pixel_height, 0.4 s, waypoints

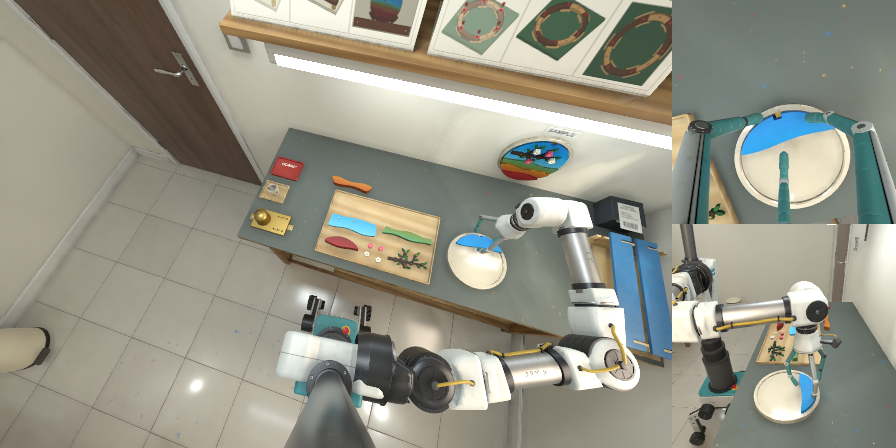R 567 893 280, 4 100 4, 48 2 -88, 73, tips 0 -43 200, 37 22 200, -37 21 200. Base. Camera 945, -1 93 36, 100 1 0

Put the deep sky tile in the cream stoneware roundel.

R482237052500465497501t500500500i500500500m500500500 B500500500
